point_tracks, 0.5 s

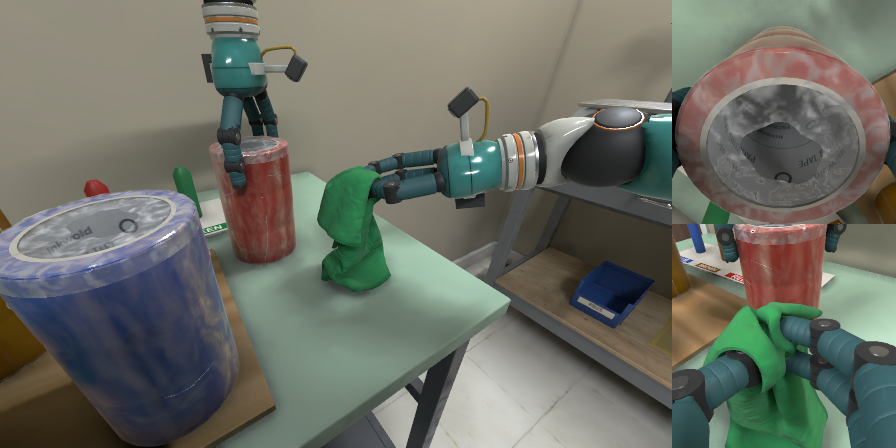R 41 -53 351, -91 8 40, 32 -48 82, 0, tips 0 -10 144, 12 5 145, -12 5 145. L -118 -89 390, 1 87 50, -9 49 -86, 103, tips 0 60 146, 12 -59 146, -12 -61 147. Base. Head -2 30. Camera 264, 0 -87 -50
0: (469.9, 167.5, 0.304)
1: (365.1, 185.1, 0.343)
2: (368.5, 179.5, 0.359)
3: (0.000, -0.010, 0.144)
4: (0.012, 0.005, 0.145)
5: (-0.012, 0.005, 0.145)
10: (237.9, 64.3, 0.331)
11: (236.2, 175.5, 0.337)
12: (266.4, 149.7, 0.444)
13: (0.000, 0.060, 0.146)
14: (0.012, -0.059, 0.146)
15: (-0.012, -0.061, 0.147)
base: (0.000, 0.000, 0.000)
head: (-0.035, 0.523)

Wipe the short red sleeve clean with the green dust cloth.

0: (462.7, 171.2, 0.308)
1: (360.0, 187.9, 0.347)
2: (363.7, 182.7, 0.364)
3: (0.000, 0.017, 0.128)
4: (0.012, -0.015, 0.134)
5: (-0.012, -0.016, 0.134)
10: (237.6, 64.1, 0.331)
11: (239.3, 172.6, 0.346)
12: (264.3, 151.2, 0.435)
13: (0.000, 0.024, 0.144)
14: (0.012, -0.028, 0.146)
15: (-0.012, -0.031, 0.147)
